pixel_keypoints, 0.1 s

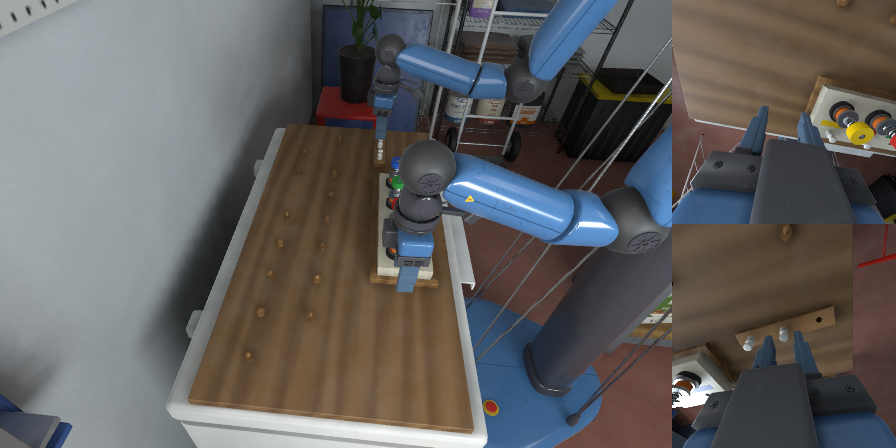R 128 -262 1117, -2 73 69, 21 -67 71, 28. L 118 86 687, -2 72 69, 5 -69 72, 44. Base. Camera 654, 2 -73 -69

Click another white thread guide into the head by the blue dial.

R548306505 L577497500
